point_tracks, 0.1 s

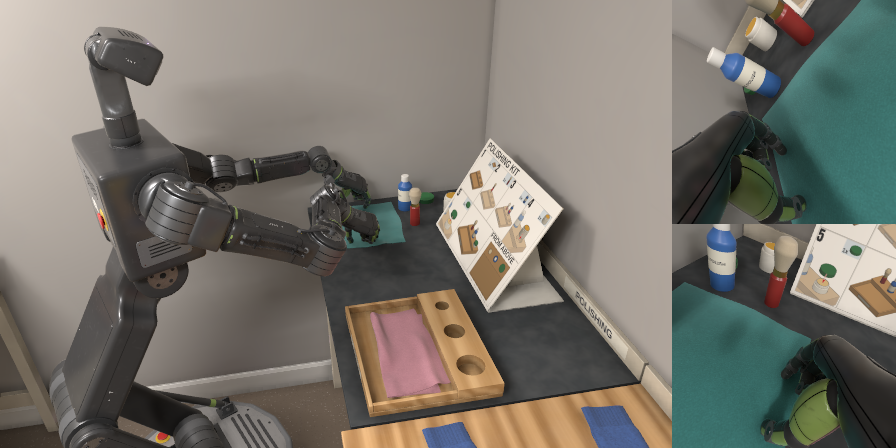R 81 42 1624, 3 65 76, 99 -11 5, 34, tips 15 11 124, 15 77 125, 6 43 72, -10 40 64, -21 39 58. L 64 -57 1794, 5 70 71, -99 11 -4, 34, tips 14 -12 124, 15 -77 125, 6 -44 71, -10 -40 63, -21 -40 56. Base. Camera 880, -7 -86 -51
0: (362.8, 210.0, 1.532)
1: (353.4, 238.4, 1.622)
2: (371.7, 236.4, 1.625)
3: (0.015, 0.011, 0.124)
4: (0.015, 0.077, 0.125)
5: (0.006, 0.043, 0.072)
6: (-0.010, 0.040, 0.064)
7: (-0.021, 0.039, 0.058)
10: (354.1, 177.0, 1.709)
11: (346.7, 206.1, 1.793)
12: (363.2, 204.3, 1.796)
13: (0.014, -0.012, 0.124)
14: (0.015, -0.077, 0.125)
15: (0.006, -0.044, 0.071)
16: (-0.010, -0.040, 0.063)
17: (-0.021, -0.040, 0.056)
base: (0.000, 0.000, 0.000)

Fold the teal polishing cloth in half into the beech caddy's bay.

0: (362.9, 211.4, 1.534)
1: (354.8, 239.6, 1.624)
2: (370.6, 237.9, 1.626)
3: (0.015, 0.020, 0.124)
4: (0.015, 0.069, 0.125)
5: (0.006, 0.043, 0.074)
6: (-0.010, 0.040, 0.066)
7: (-0.021, 0.039, 0.060)
10: (353.9, 178.4, 1.713)
11: (347.7, 207.4, 1.796)
12: (360.7, 206.0, 1.799)
13: (0.016, -0.022, 0.123)
14: (0.016, -0.070, 0.124)
15: (0.006, -0.044, 0.069)
16: (-0.010, -0.040, 0.060)
17: (-0.021, -0.039, 0.055)
